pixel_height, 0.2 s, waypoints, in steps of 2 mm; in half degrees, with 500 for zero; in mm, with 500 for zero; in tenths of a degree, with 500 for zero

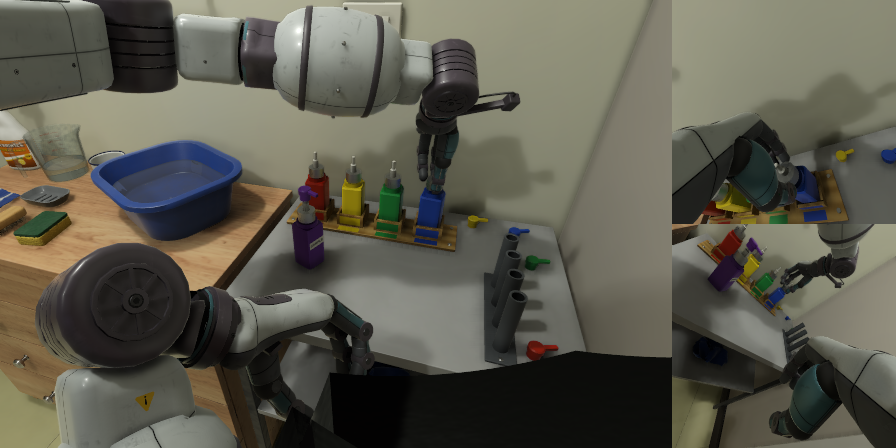R -19 395 248, 35 92 -17, 68 -12 72, 50, tips 22 23 154, 30 93 155, 6 93 154. L 195 365 695, 2 100 -2, -3 -2 -100, 34, tips 21 -31 153, 30 -85 154, 6 -86 154. Base. Camera 1306, -1 57 82, 100 2 0

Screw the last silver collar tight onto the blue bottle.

R325386456500500500501t500500500i500499500m500500500 L432176471500397502501t500501500i500500500m500499500 B500500500
